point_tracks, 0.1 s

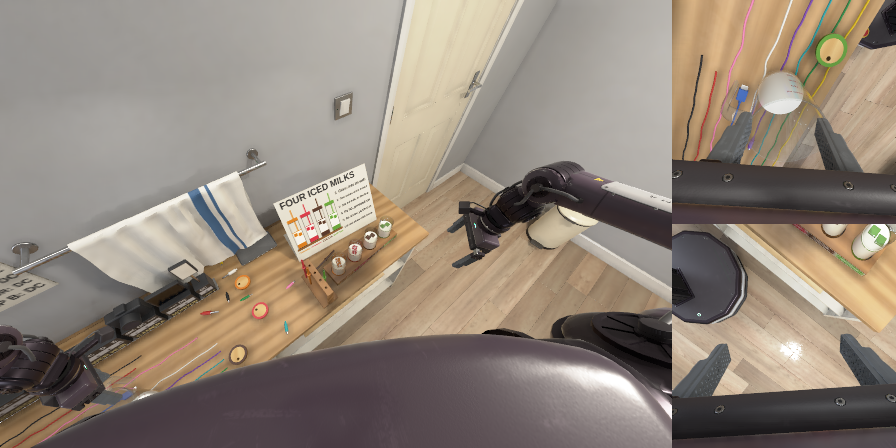R 353 66 664, -26 52 81, 17 -80 57, 110. L -552 397 542, 0 71 70, 82 40 -41, 63. Base. Camera 881, 0 -58 -82
0: (486.7, 224.2, 0.567)
1: (457.0, 265.1, 0.627)
2: (451.2, 227.3, 0.701)
10: (64.5, 375.7, 0.458)
11: (114.1, 399.3, 0.526)
12: (100.2, 375.4, 0.559)
base: (0.000, 0.000, 0.000)

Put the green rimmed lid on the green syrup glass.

0: (486.7, 224.0, 0.567)
1: (457.0, 264.9, 0.627)
2: (451.2, 227.2, 0.701)
10: (70.4, 380.2, 0.453)
11: (115.4, 406.5, 0.518)
12: (109.2, 373.4, 0.562)
